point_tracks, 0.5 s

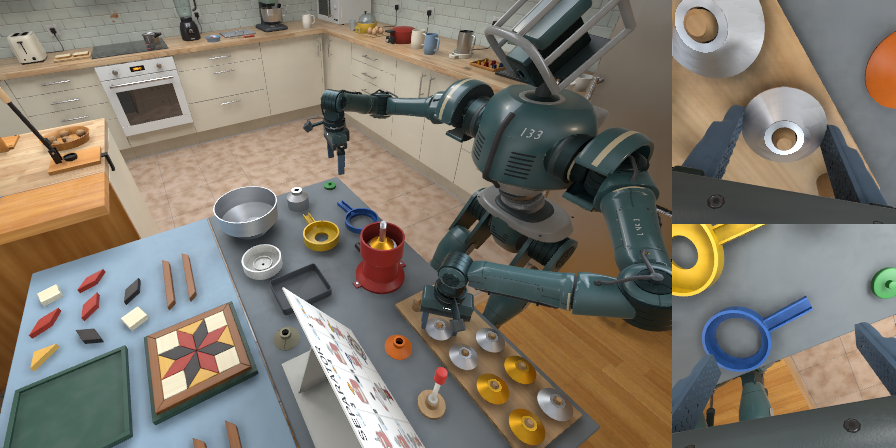R -1 -210 1142, 3 77 64, -29 -60 74, 110. L 258 256 839, 3 77 64, -96 -16 23, 63. Base. Camera 779, -4 -77 -64
0: (333.7, 127.8, 1.066)
1: (340.7, 170.6, 1.094)
2: (329.5, 152.8, 1.190)
10: (447.3, 295.3, 0.762)
11: (421.4, 321.7, 0.848)
12: (455.7, 329.4, 0.829)
base: (0.000, 0.000, 0.000)

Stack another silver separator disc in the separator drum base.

0: (333.6, 127.8, 1.066)
1: (340.6, 170.6, 1.094)
2: (329.4, 152.8, 1.190)
10: (448.9, 281.5, 0.739)
11: (424.0, 310.5, 0.825)
12: (455.1, 317.3, 0.808)
